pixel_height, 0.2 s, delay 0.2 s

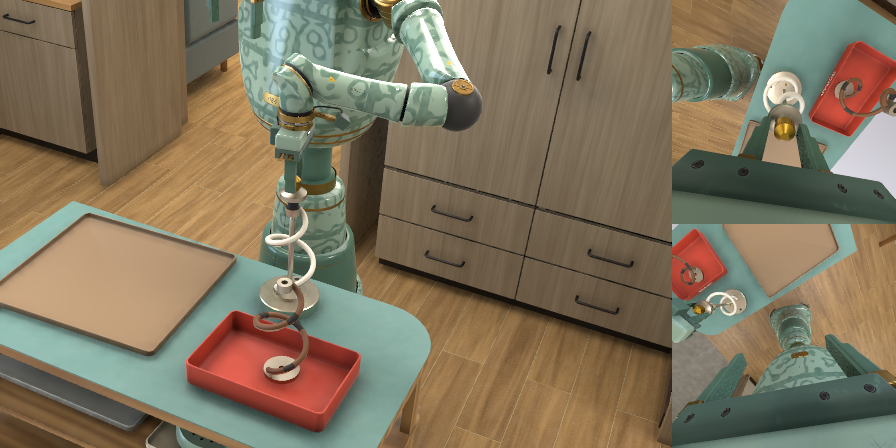R -166 590 1632, 0 100 0, -75 0 66, 110. L -31 814 1409, 0 100 0, -23 0 -97, 37. Base. Camera 1108, 3 54 84, 100 -6 0

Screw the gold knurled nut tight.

R233023518 L293180294500389500500 B500500500
